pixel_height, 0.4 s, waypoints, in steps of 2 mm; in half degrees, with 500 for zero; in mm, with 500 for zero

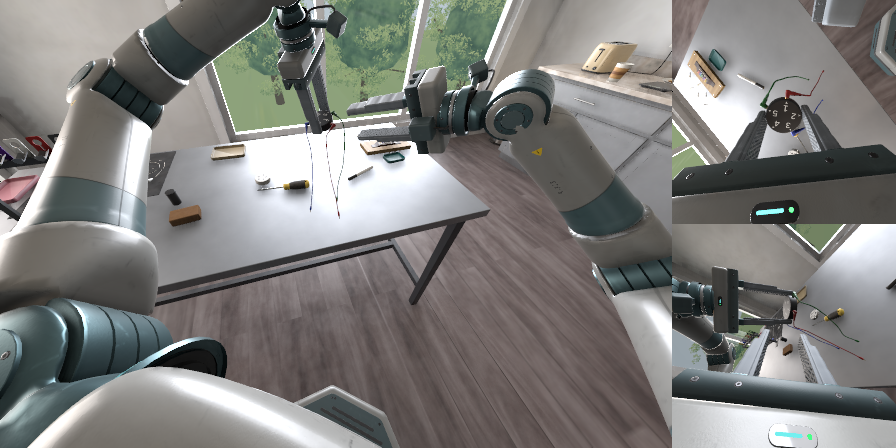R 49 190 473, -77 31 56, 43 90 11, 50. L -39 223 579, 18 94 29, -26 33 -91, 60. Camera 1395, 0 72 69, 100 0 0

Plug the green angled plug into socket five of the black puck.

R404134601501499501500 L336143556494413484490
